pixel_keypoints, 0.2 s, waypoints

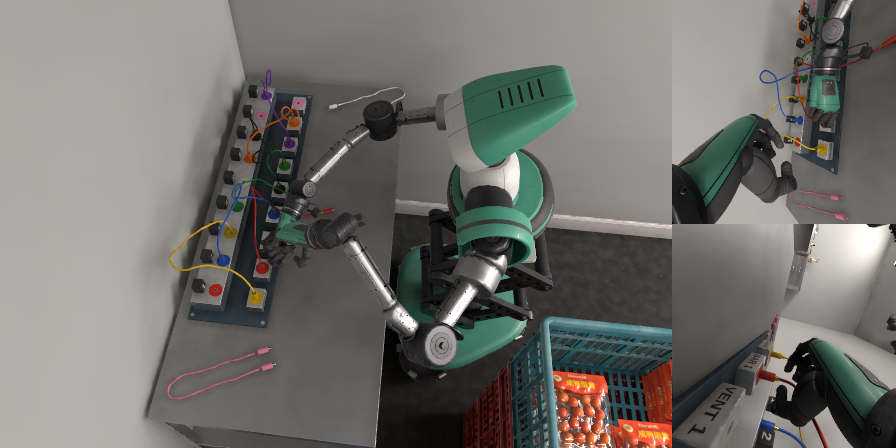R -201 94 1507, -80 57 20, 38 73 -56, 11, tips 17 29 107, 17 66 108, 6 44 74, -10 40 65, -21 39 59. L -113 81 1297, -32 72 61, 66 64 -40, 12, tips 17 -28 107, 17 -66 108, 6 -44 74, -10 -40 66, -21 -39 60. Base. Camera 1412, -2 -52 -86

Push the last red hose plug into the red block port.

R471488493435517495440532492t500500500i500500500m500500500r500500501l500500500 L467495500457555500449542500t500500500i500500500m500500500r500500500l500500500 B500500500
